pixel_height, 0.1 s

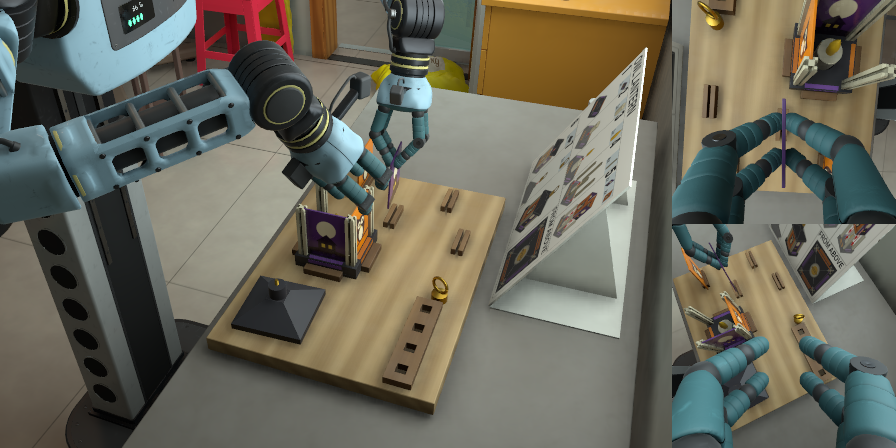R 13 515 721, 40 83 38, 69 0 -72, 25, tips 19 -20 131, 19 21 131, -19 23 131, -19 -23 131. L 80 643 982, -14 94 -31, -95 -4 30, 0, tips 19 6 130, 19 -7 131, -19 -7 131, -19 7 131. Base. Camera 798, -2 62 78, 100 3 0

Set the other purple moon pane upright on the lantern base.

R357186283t500500500i500500500m500500500r500500500 L390136196500461499500t500484492i500524485m500524485r500478487 B500500500
